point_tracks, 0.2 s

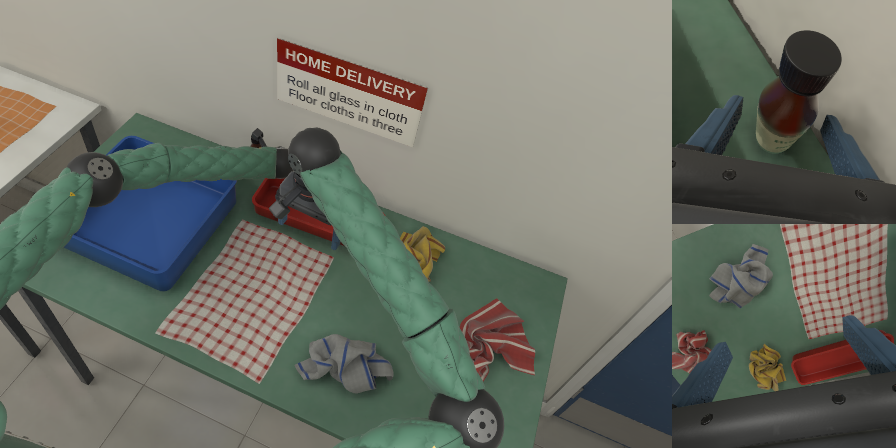R -53 12 1088, -8 63 78, -88 -41 24, 110. L -242 -209 1702, -41 -20 89, 89 -31 34, 78. Camera 2140, 8 -62 -78
0: (310.9, 188.2, 0.995)
1: (337.0, 242.9, 1.073)
2: (280.0, 215.8, 1.104)
10: (268.7, 159.0, 1.595)
11: (271.5, 151.0, 1.718)
12: (241.9, 159.6, 1.685)

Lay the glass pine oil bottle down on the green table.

0: (310.8, 188.2, 0.995)
1: (337.0, 242.9, 1.072)
2: (280.0, 215.8, 1.104)
10: (266.7, 158.8, 1.609)
11: (269.9, 150.9, 1.733)
12: (240.4, 159.2, 1.699)
